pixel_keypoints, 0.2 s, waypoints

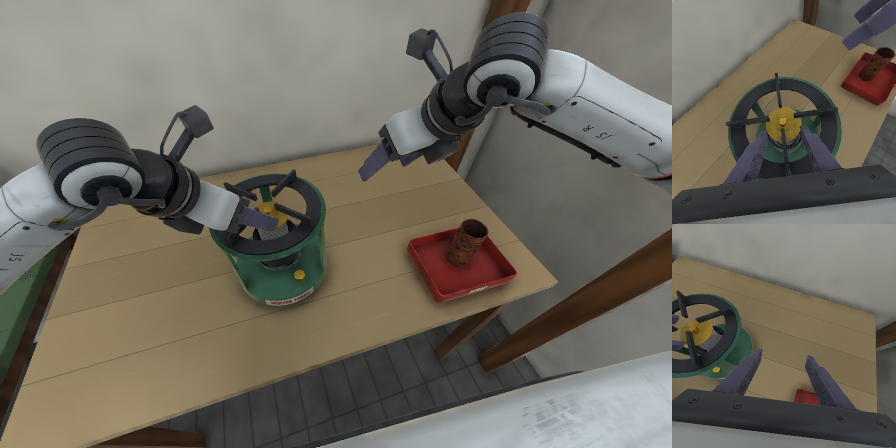R 92 -108 502, -26 17 95, 88 -36 30, 80. L -146 -13 486, 27 15 95, 89 35 -30, 61. Base. Head -13 50. Camera 585, 0 -64 -77

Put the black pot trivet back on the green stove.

R585365499526424499570400500 L335420359422471386374442403 B500500499 E501500
